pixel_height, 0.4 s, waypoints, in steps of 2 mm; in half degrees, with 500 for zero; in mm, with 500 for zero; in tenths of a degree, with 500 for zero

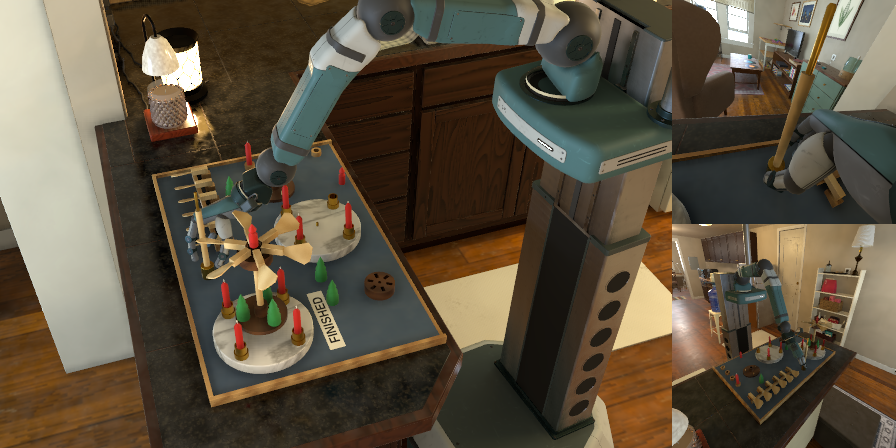R -268 1036 1123, -16 89 -42, -93 0 36, 23, tips 15 21 125, 15 73 125, 7 44 74. Base. Camera 2008, -1 65 76, 100 1 0

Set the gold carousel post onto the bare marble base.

R208263478501500500490t500508500i500493500m500500500 B500500500
